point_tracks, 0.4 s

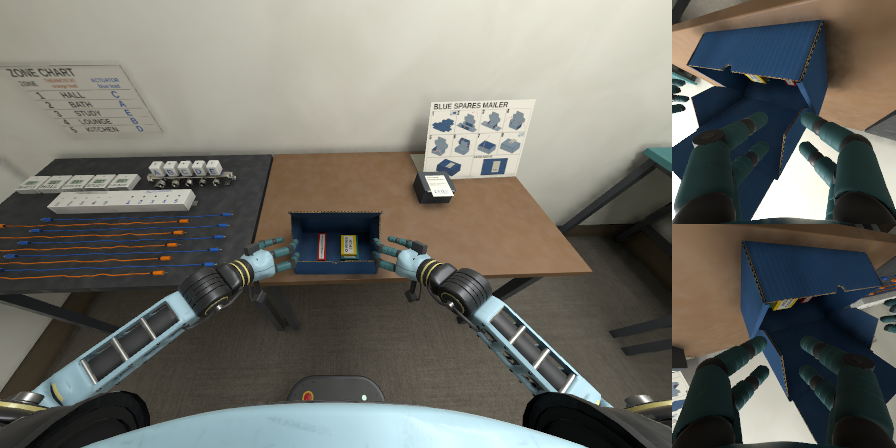R 127 62 593, -49 -29 82, -87 8 -49, 34, tips 19 -25 131, 19 25 131, -19 25 131, -19 -25 131. L -130 64 595, 50 -28 82, -86 -9 50, 34, tips 18 25 131, 19 -25 131, -19 -25 131, -19 25 131. Base. Head 0 52. Camera 1473, 0 -62 -79
0: (419.3, 266.5, 0.495)
1: (390.6, 244.9, 0.607)
2: (375.1, 247.6, 0.580)
3: (0.019, -0.025, 0.131)
4: (0.019, 0.025, 0.131)
5: (-0.019, 0.025, 0.131)
6: (-0.019, -0.025, 0.131)
10: (249.4, 266.8, 0.497)
11: (278.7, 245.8, 0.609)
12: (294.0, 248.6, 0.582)
13: (0.018, 0.025, 0.131)
14: (0.019, -0.025, 0.131)
15: (-0.019, -0.025, 0.131)
16: (-0.019, 0.025, 0.131)
base: (0.000, 0.000, 0.000)
head: (0.002, 0.902)

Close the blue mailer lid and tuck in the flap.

0: (426.2, 272.4, 0.472)
1: (395.0, 248.9, 0.584)
2: (379.1, 251.9, 0.557)
5: (-0.019, 0.026, 0.131)
10: (241.7, 273.2, 0.473)
11: (273.6, 249.9, 0.585)
12: (289.5, 253.1, 0.558)
13: (0.019, 0.026, 0.131)
15: (-0.019, -0.026, 0.131)
